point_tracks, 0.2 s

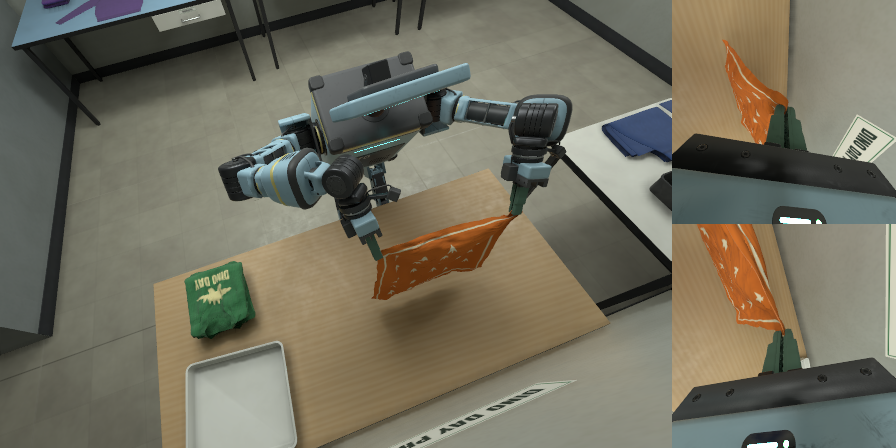R 95 69 723, 39 79 47, 18 44 -88, 2. L 441 -37 758, 4 90 43, 2 43 -90, 3. Base. Camera 1131, -7 -49 -87
0: (357.4, 210.7, 0.667)
1: (374.2, 249.9, 0.733)
2: (376.9, 254.8, 0.714)
10: (525.5, 159.5, 0.706)
11: (517.2, 209.6, 0.748)
12: (512.1, 206.0, 0.769)
base: (0.000, 0.000, 0.000)

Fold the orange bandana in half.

0: (357.0, 211.0, 0.668)
1: (373.9, 250.3, 0.733)
2: (376.4, 254.7, 0.715)
10: (525.2, 159.3, 0.706)
11: (517.2, 209.7, 0.746)
12: (511.7, 205.8, 0.769)
